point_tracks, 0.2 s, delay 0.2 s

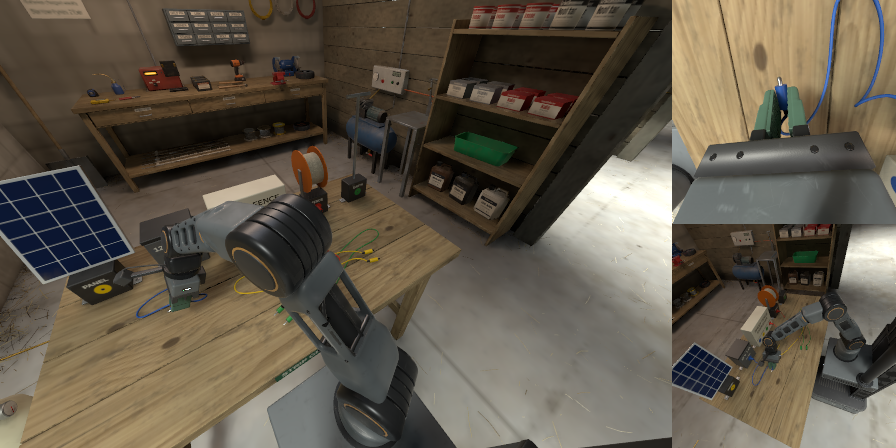R -391 195 561, -33 86 39, -63 -51 58, 13. Base. Camera 601, 0 -75 -66
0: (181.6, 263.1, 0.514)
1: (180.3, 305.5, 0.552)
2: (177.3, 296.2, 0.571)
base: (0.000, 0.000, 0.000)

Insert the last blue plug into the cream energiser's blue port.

0: (192.8, 252.6, 0.530)
1: (188.3, 285.4, 0.588)
2: (190.5, 279.0, 0.603)
